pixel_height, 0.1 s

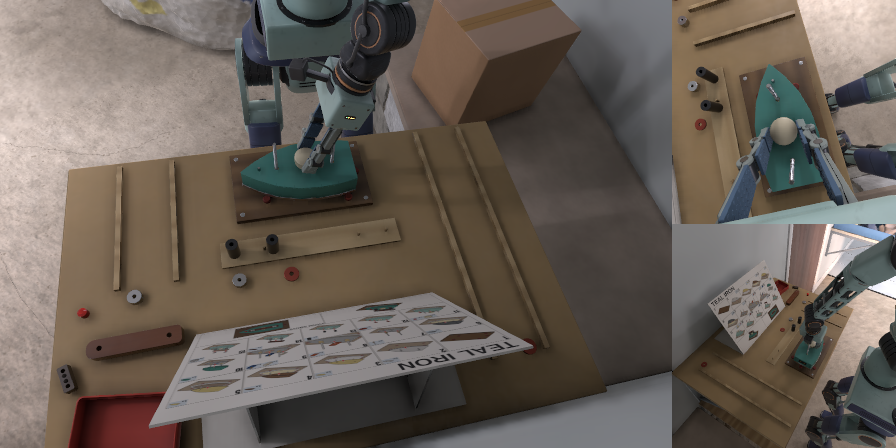R -2 650 481, -34 94 -7, -20 0 98, 41. Base. Camera 747, 7 89 46, 100 -7 0

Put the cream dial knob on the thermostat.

R308154090500500500492 B500500500
